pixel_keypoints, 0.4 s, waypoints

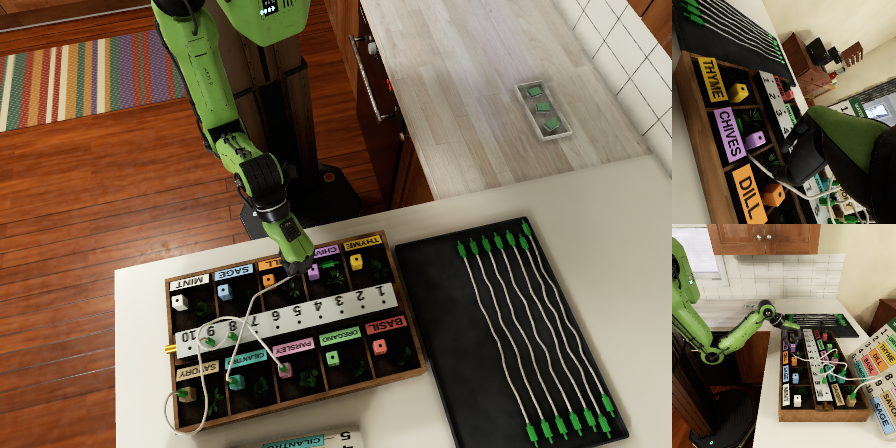R -93 87 930, -19 61 76, 72 62 -32, 12, tips 15 28 124, 15 66 125, 6 44 74, -10 41 66. Base. Camera 1934, -2 -43 -90

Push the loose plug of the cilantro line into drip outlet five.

R457528532450566533455576537t501513497i502487496m500500498r500500499 B500500500
